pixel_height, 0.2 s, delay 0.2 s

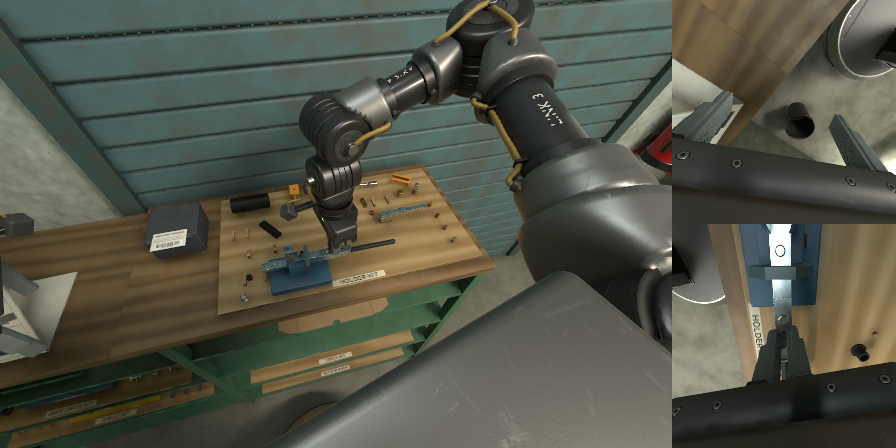R -4 497 355, 0 100 0, -42 0 91, 9. L -460 402 160, 0 100 0, 64 0 -77, 110. Base. Head -27 50. Camera 593, 0 76 64, 100 0 0

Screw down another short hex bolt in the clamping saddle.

R333245096500580500510 B500500500
